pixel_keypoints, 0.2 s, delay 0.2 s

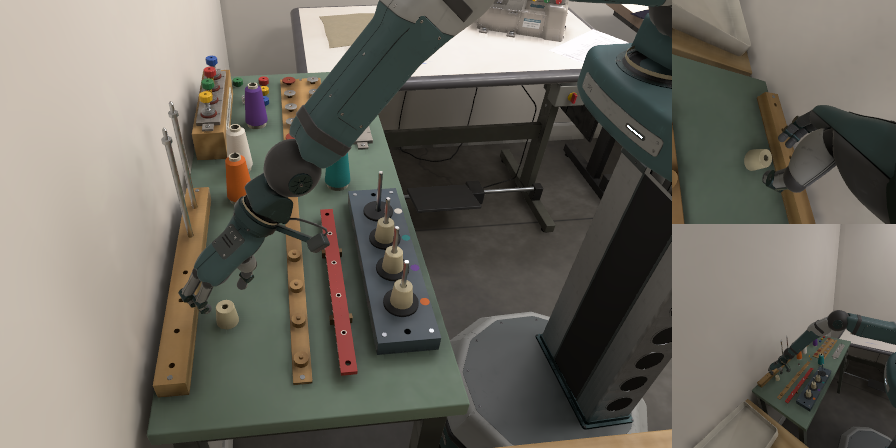R -170 105 800, -16 58 80, -78 41 -46, 49, tips 15 15 124, 22 79 125, 4 79 125. Base. Camera 1513, 0 -74 -67

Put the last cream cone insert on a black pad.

R391563531411605528370639526t500500500i500500500m500500500 B500500500
